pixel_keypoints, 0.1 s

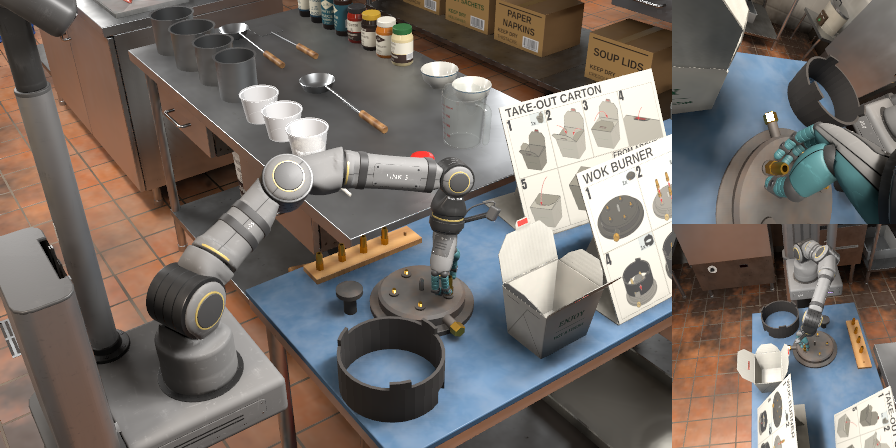R 219 113 1546, 22 62 75, -47 75 -47, 23, tips 12 22 104, 20 57 105, 5 58 106. Base. Camera 1906, -5 -83 -55

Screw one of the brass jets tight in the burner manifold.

R615532496610568503613600497t500500500i500500500m500500500 B500500500
